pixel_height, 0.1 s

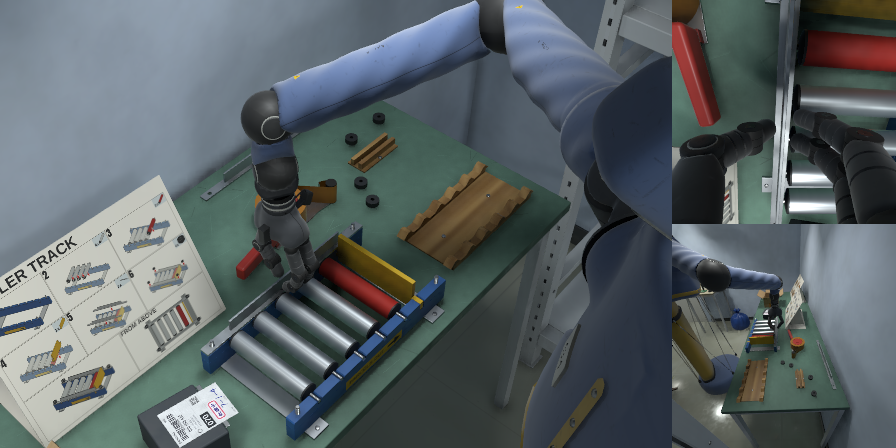R -86 1365 1189, 4 100 -3, 75 -5 -66, 17, tips 0 -21 176, 15 20 178, -15 19 178. Base. Camera 1460, 0 72 70, 100 -1 0

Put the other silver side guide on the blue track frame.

R285270103500500500501i500500500m500500500 B500500500
